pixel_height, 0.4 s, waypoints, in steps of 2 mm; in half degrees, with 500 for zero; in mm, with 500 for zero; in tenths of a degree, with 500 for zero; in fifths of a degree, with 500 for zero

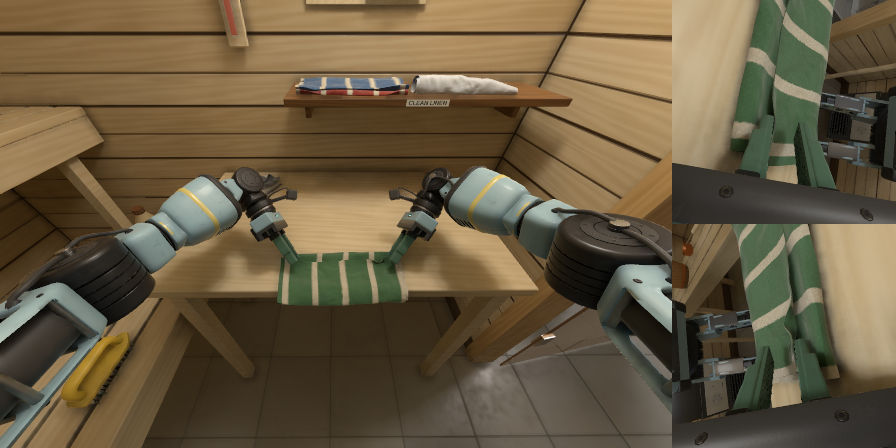R 142 431 357, -55 64 -53, -1 64 77, 22. L -107 432 356, 55 66 -51, 0 -61 -79, 22. Base. Head 0 42. Camera 1263, 0 67 74, 100 0 0

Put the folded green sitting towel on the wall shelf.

R404243427522504505503 L280244427521498494503 E499500
